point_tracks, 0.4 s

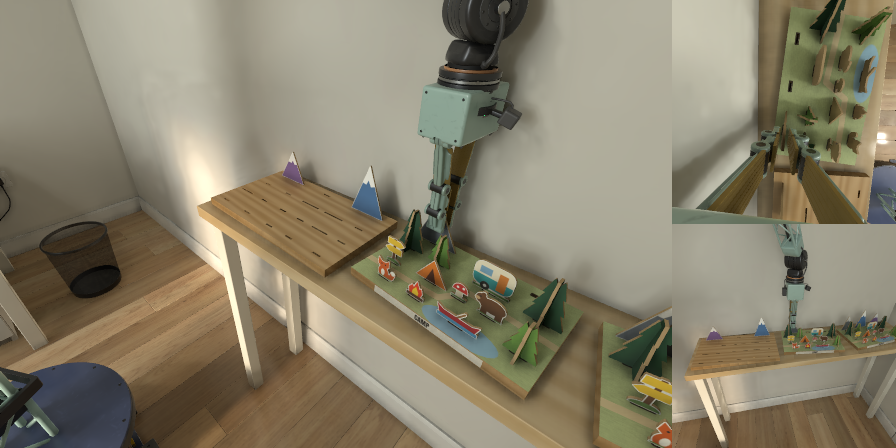R 201 -13 651, 0 83 55, -75 37 -55, 16. Camera 1184, 0 -84 -54
0: (451.8, 156.8, 0.585)
1: (445.5, 212.7, 0.661)
2: (434.6, 219.4, 0.641)

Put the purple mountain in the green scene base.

0: (457.8, 113.6, 0.547)
1: (450.4, 178.1, 0.623)
2: (439.0, 184.1, 0.603)
